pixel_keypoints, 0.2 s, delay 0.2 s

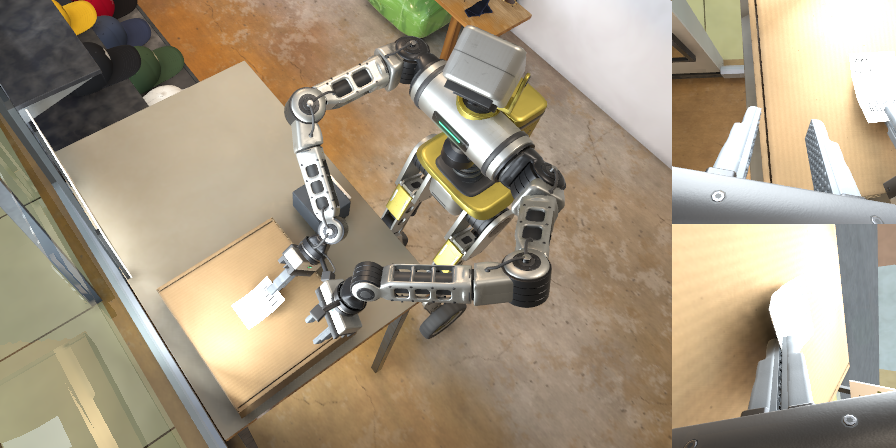R -150 157 1384, -69 69 21, -39 -11 -91, 0. L -44 226 1240, -51 56 66, -36 -83 43, 39. Base. Camera 1403, 5 -47 -88

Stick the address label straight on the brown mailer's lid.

R470546498440597505435597501 L507616500474636499483673499 B500500500
